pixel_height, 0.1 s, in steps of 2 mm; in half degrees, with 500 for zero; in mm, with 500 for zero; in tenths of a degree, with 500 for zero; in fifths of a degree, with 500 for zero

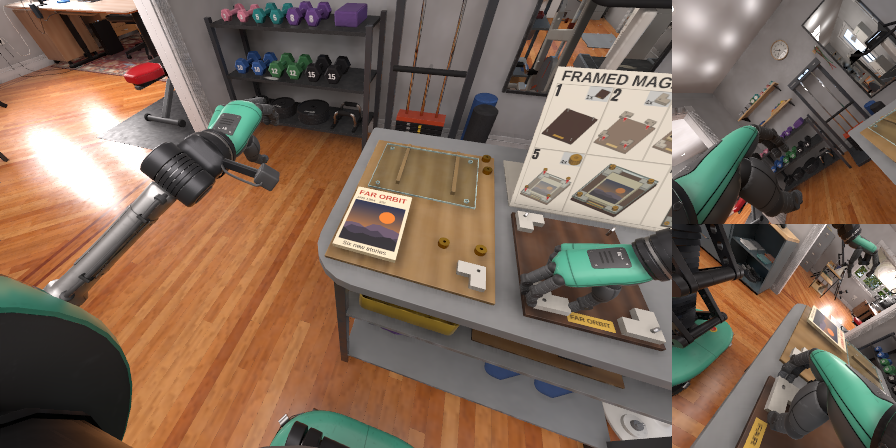R 352 455 207, 1 100 0, -95 1 31, 46, tips 15 15 124, 24 76 125, 7 77 125, -10 43 56, -22 42 50. L -144 283 467, 10 74 66, -22 67 -71, 57, tips 15 -11 124, 24 -83 125, 6 -83 126, -10 -40 66, -22 -39 60. Base. Head 19 42. Camera 1296, -3 75 66, 100 4 0

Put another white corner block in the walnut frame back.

R551301420500500500485t502522496i499488498m500489497r500500500l501499500 L266138506t500500500m500499500r500500500l500499500 B500500500 E500499
